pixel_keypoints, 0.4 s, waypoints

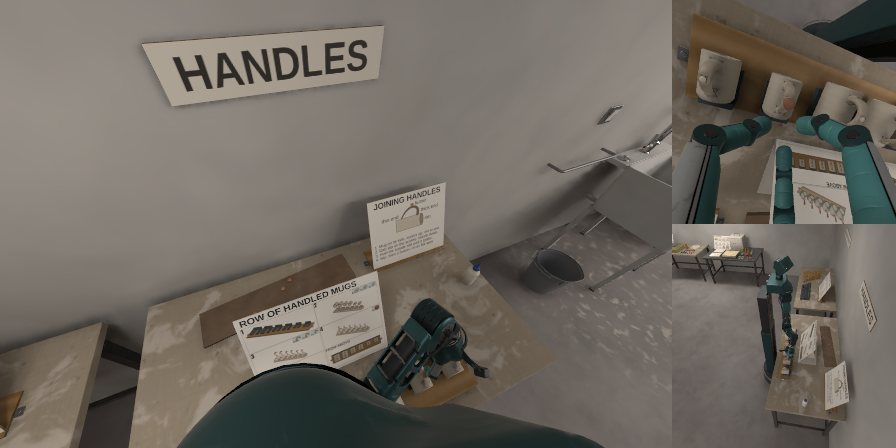R 249 366 642, -7 77 64, -98 7 -18, 30, tips 0 -24 152, 20 12 152, -20 12 152. Base. Head -22 48. Camera 892, 0 -67 -74

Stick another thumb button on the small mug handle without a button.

R575586729567621694558628678t500500500i499500500m500500500 B500500500
